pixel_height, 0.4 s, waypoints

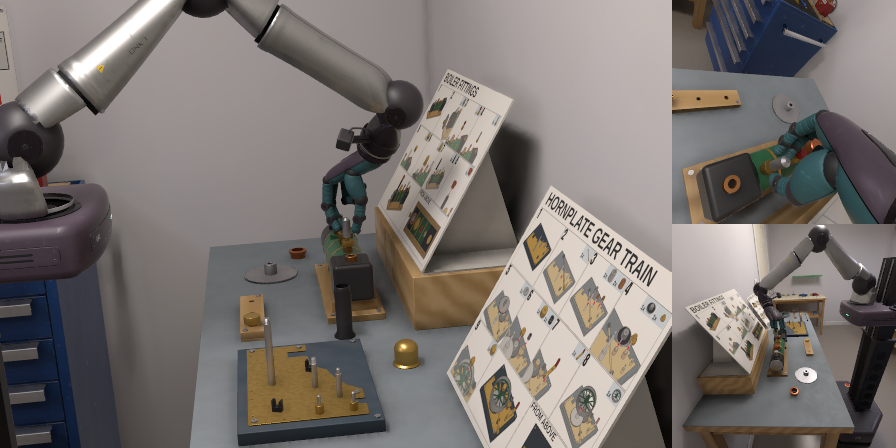R -7 442 1545, 1 100 0, -74 1 67, 21, tips 15 29 124, 23 65 125, 7 65 125, -10 40 66, -22 39 59. Base. Camera 584, -2 27 96, 100 6 0

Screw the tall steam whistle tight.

R347224141499384501499i500500500m500500500r500500499l500500500 B500500500
